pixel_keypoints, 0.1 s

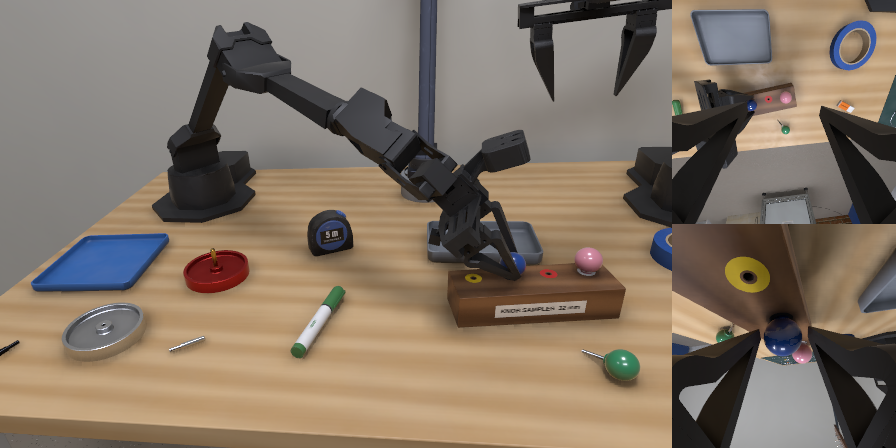R 225 47 599, 73 67 15, 27 -48 83, 43. L 295 -161 559, 15 89 42, 96 -2 -29, 66. Camera 389, -7 -90 -44

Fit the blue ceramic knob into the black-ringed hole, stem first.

R609459501675577499673533505 L754136500787291500707302500
